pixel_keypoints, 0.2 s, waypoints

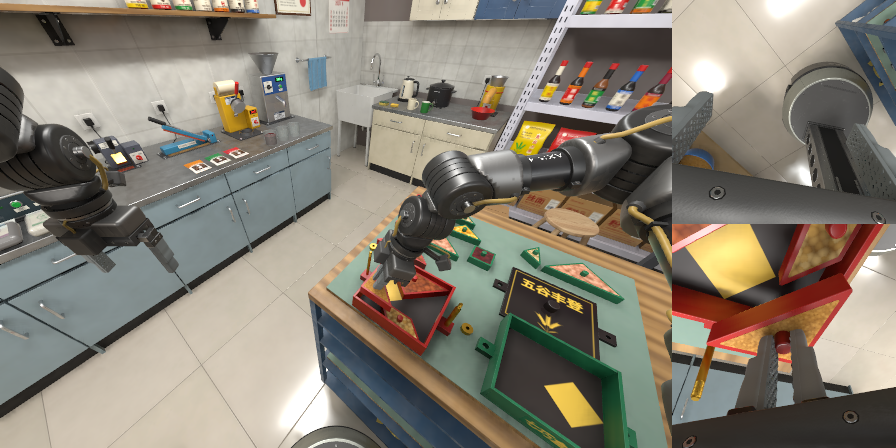R 102 136 536, -28 70 66, -9 66 -75, 12. L -364 75 412, 0 75 66, 100 0 0, 110. Base. Camera 572, 0 -75 -66

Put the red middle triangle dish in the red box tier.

R563539502539580493540591510 L257483499 B500500500
